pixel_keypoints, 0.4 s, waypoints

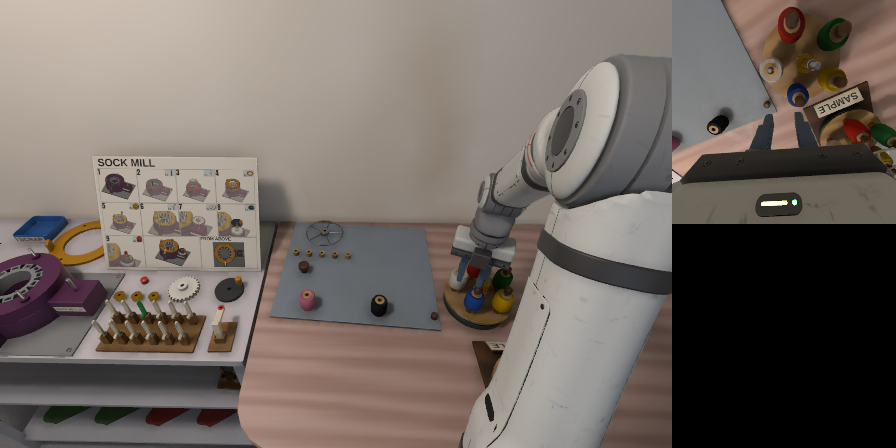R 295 119 725, 0 76 65, 92 26 -31, 30. Base. Camera 721, 0 -76 -65

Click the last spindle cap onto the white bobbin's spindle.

R630531520606579526626598508
